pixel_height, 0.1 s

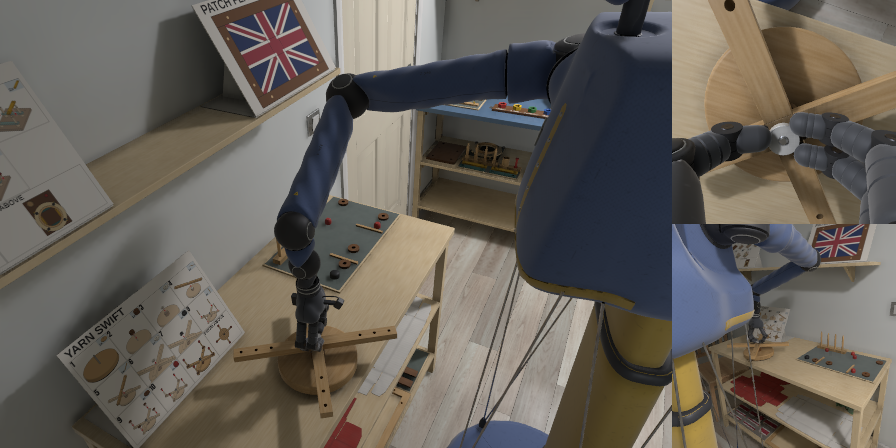R -95 1014 908, 5 100 0, -29 1 -96, 18, tips 0 -23 158, 15 14 159, -15 21 159. Base. Camera 1112, -2 58 82, 100 4 0

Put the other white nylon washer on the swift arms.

R316339092500500500485t500503499i500496499m500498499 B500500500
